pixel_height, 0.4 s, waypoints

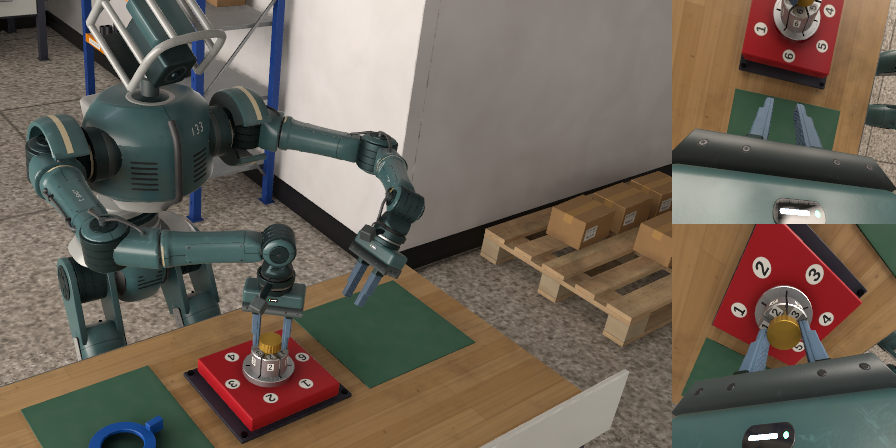R -30 960 1266, -1 100 0, -100 -1 6, 43. L 129 926 1388, -39 87 -30, -60 0 80, 29. Base. Camera 1071, 5 48 87, 100 -10 0

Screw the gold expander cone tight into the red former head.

R270339111499602500494 L354294145 B500500500
